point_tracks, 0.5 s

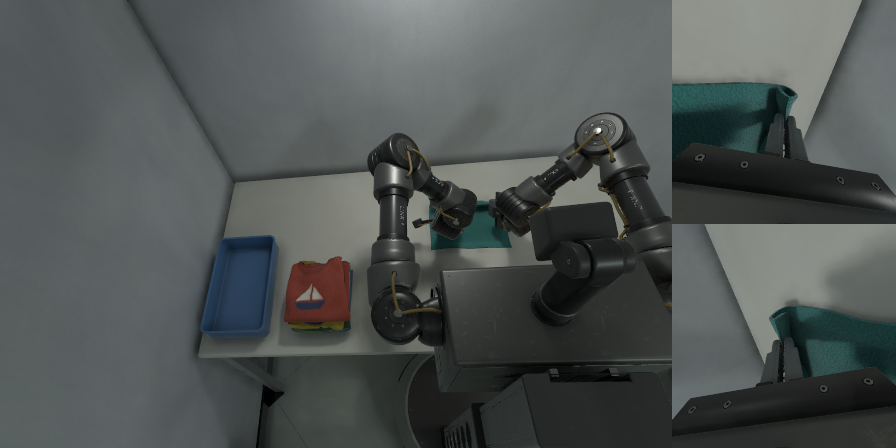R 519 -68 1209, 3 -27 96, 9 96 27, 4. L 357 -59 1231, 21 -28 94, -9 -96 -27, 4. Base. Camera 1074, -14 -55 -83
0: (507.9, 211.3, 1.093)
1: (492.7, 198.9, 1.206)
2: (492.5, 206.0, 1.212)
10: (443.9, 214.7, 1.119)
11: (441.3, 201.8, 1.228)
12: (441.4, 208.7, 1.234)
base: (0.000, 0.000, 0.000)

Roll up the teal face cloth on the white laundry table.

0: (508.0, 217.4, 1.096)
1: (492.9, 203.8, 1.207)
2: (492.6, 210.1, 1.214)
10: (443.8, 220.8, 1.122)
11: (441.3, 206.6, 1.230)
12: (441.3, 212.7, 1.236)
